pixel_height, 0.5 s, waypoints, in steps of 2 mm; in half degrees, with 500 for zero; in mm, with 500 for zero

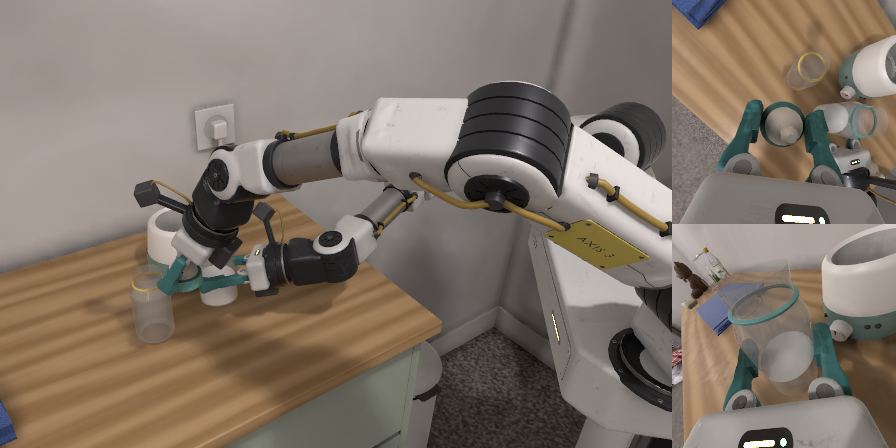R -168 565 755, -97 23 3, 6 16 99, 60. L -186 482 647, -48 86 17, 34 0 94, 45. Camera 1531, 2 53 85, 100 -4 0

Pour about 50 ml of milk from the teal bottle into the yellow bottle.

R199292484481461497491 L235207562501510499490
